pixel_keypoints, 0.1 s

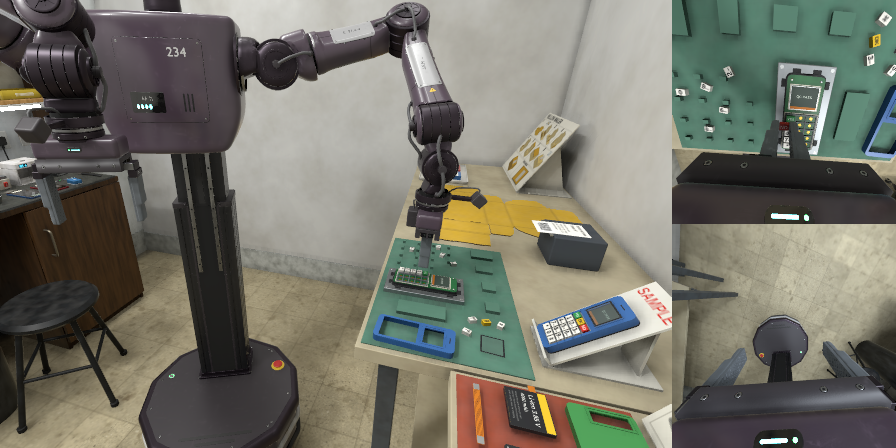R -374 -16 565, -2 92 40, -99 4 -15, 110. L 189 76 765, -2 92 40, -29 38 -88, 13. Base. Camera 1276, 2 -92 -40

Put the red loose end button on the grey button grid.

R245370501309481500220486501 L595485456587571462588561456 B500500500
